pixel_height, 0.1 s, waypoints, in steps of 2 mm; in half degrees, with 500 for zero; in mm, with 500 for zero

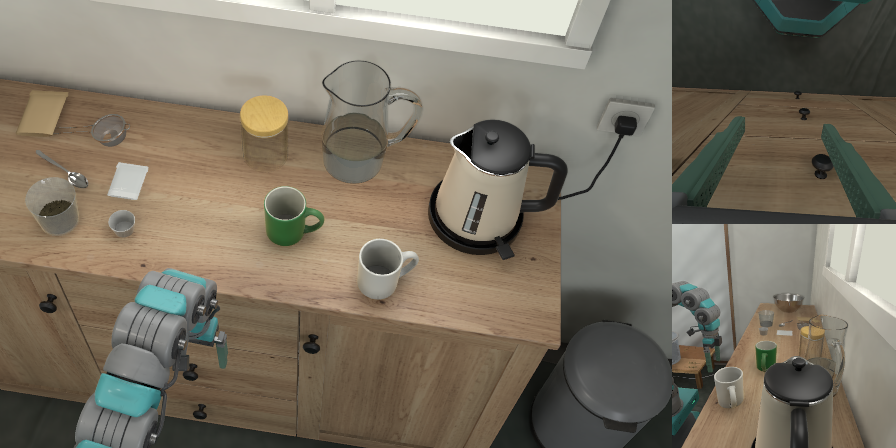R -182 1446 648, 0 100 0, -98 0 19, 80. Camera 2172, 4 84 55, 100 -5 0

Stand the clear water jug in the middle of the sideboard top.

R196350376500500500500
